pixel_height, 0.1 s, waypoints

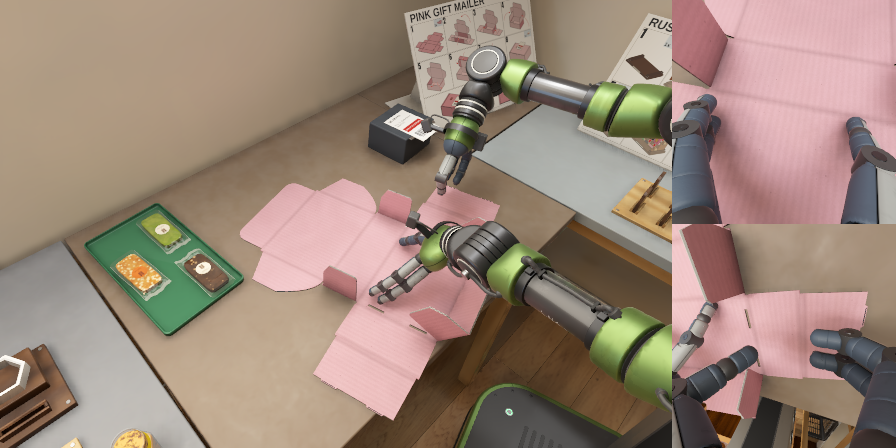R 231 619 705, -11 98 -18, 50 21 84, 47, tips 0 -33 130, 12 31 131, -12 31 131. L 115 672 541, -61 76 23, 41 5 91, 126, tips 0 75 146, 12 -74 147, -12 -73 147. Base. Camera 692, 1 72 70, 100 -1 0

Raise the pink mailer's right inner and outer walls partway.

R462190036500500499499t500500500i500500500m500500500 L393270008499500499491t500493503i500500500m500515504 B500500500
